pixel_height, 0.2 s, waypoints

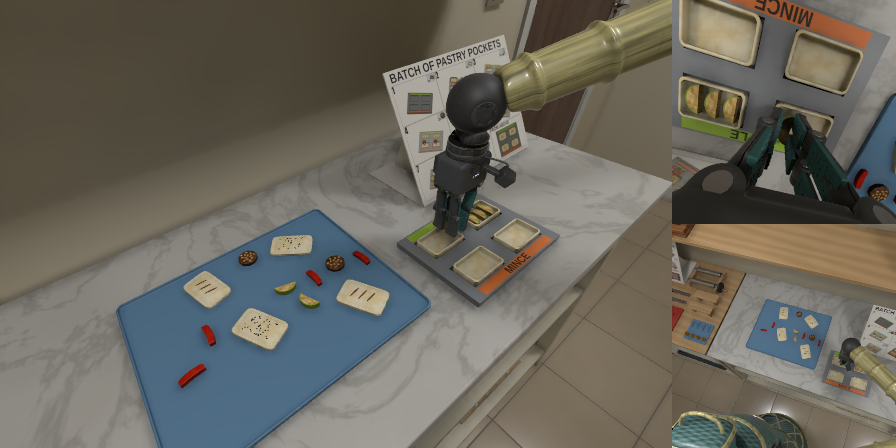R 198 445 516, -1 100 0, -80 -1 -60, 15. Base. Camera 499, -4 65 76, 100 6 0

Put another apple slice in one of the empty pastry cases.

R449223045500500500499 B500500500
